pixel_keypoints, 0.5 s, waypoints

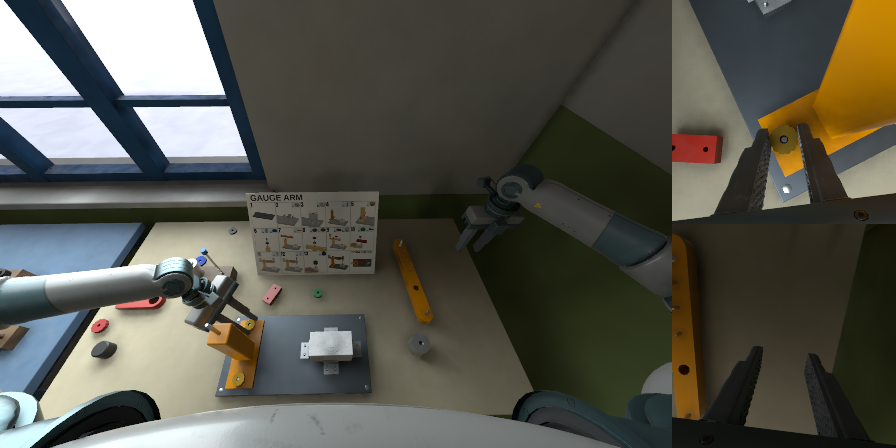R 421 73 712, 0 64 77, 100 -2 1, 46. L -256 294 658, 40 68 61, -31 73 -61, 30. Base. Head 0 50. Camera 734, 0 -64 -77

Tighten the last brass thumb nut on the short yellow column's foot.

R650496501620533500640532501 L405601539406648523420647480 B501499500 E500500
